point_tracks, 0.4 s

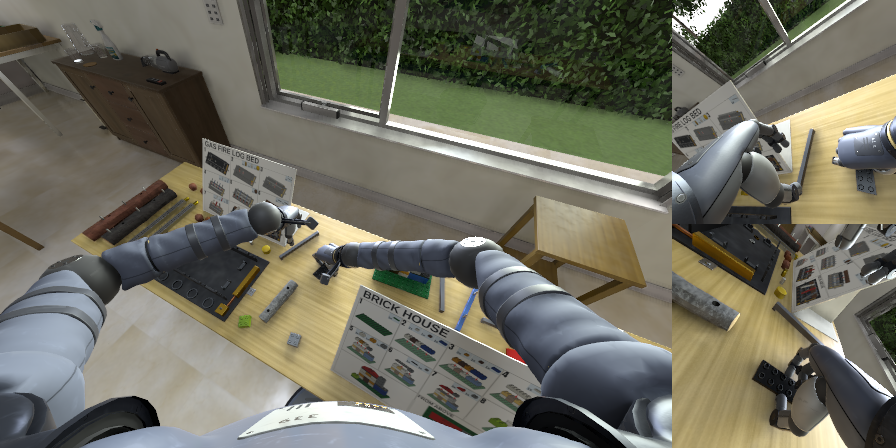R -37 161 856, 0 62 79, -74 -53 42, 15, tips 17 25 106, 17 68 107, 7 43 65, -9 41 58, -21 40 52. L -131 28 740, 0 62 79, -11 78 -61, 54, tips 15 -12 124, 24 -81 126, 6 -81 125, -10 -40 66, -21 -39 60. Base. Head 0 52. Camera 766, 0 -62 -78
0: (323.7, 249.9, 0.762)
1: (328.4, 270.4, 0.849)
2: (321.4, 264.5, 0.863)
3: (0.017, 0.025, 0.106)
4: (0.017, 0.068, 0.107)
5: (0.007, 0.043, 0.065)
6: (-0.009, 0.041, 0.058)
7: (-0.021, 0.040, 0.052)
10: (286.8, 206.2, 0.646)
11: (290.3, 241.9, 0.717)
12: (295.6, 222.9, 0.763)
13: (0.015, -0.012, 0.124)
14: (0.024, -0.081, 0.126)
15: (0.006, -0.081, 0.125)
16: (-0.010, -0.040, 0.066)
17: (-0.021, -0.039, 0.060)
base: (0.000, 0.000, 0.000)
head: (0.001, 0.900)

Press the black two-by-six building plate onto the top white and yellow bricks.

0: (323.8, 248.8, 0.755)
1: (327.1, 268.4, 0.845)
2: (323.0, 264.9, 0.854)
3: (0.017, 0.031, 0.104)
4: (0.018, 0.061, 0.106)
5: (0.006, 0.045, 0.062)
6: (-0.010, 0.043, 0.056)
7: (-0.021, 0.041, 0.051)
10: (286.8, 206.1, 0.647)
11: (290.4, 241.8, 0.718)
12: (295.6, 222.7, 0.764)
14: (0.024, -0.082, 0.126)
16: (-0.010, -0.041, 0.065)
17: (-0.021, -0.040, 0.060)
